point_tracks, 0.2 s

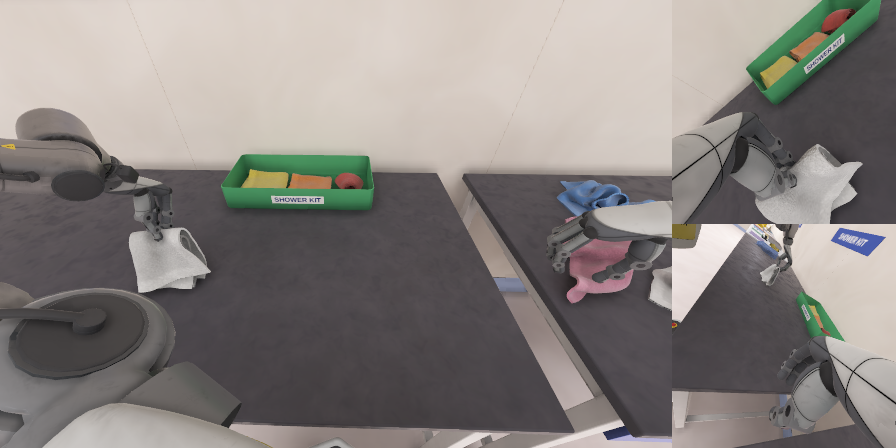R 422 79 435, 0 74 67, -86 -34 38, 40, tips 14 23 134, 25 79 135, 6 79 135, -11 80 131. L -382 15 557, -2 89 46, -10 45 -89, 2, tips 16 -34 134, 25 -52 135, 7 -53 136, -12 -52 132. Base. Head 29 41. Camera 494, 0 -75 -66
0: (634.7, 215.7, 0.355)
1: (601.6, 276.1, 0.423)
2: (558.7, 261.9, 0.446)
3: (0.014, 0.023, 0.134)
4: (0.025, 0.079, 0.135)
5: (0.006, 0.079, 0.135)
6: (-0.011, 0.080, 0.131)
10: (145.0, 176.9, 0.502)
11: (158.8, 232.1, 0.547)
12: (165.8, 227.4, 0.566)
13: (0.016, -0.034, 0.134)
14: (0.025, -0.052, 0.135)
15: (0.007, -0.053, 0.136)
16: (-0.012, -0.052, 0.132)
base: (0.000, 0.000, 0.000)
head: (0.498, 0.722)

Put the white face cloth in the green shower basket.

0: (634.5, 215.7, 0.355)
1: (601.4, 276.1, 0.424)
2: (558.6, 261.9, 0.446)
3: (0.014, 0.022, 0.134)
4: (0.024, 0.080, 0.135)
10: (147.7, 165.0, 0.493)
11: (158.1, 222.3, 0.536)
12: (165.8, 218.5, 0.554)
13: (0.022, -0.080, 0.112)
14: (0.018, -0.029, 0.122)
15: (0.005, -0.038, 0.128)
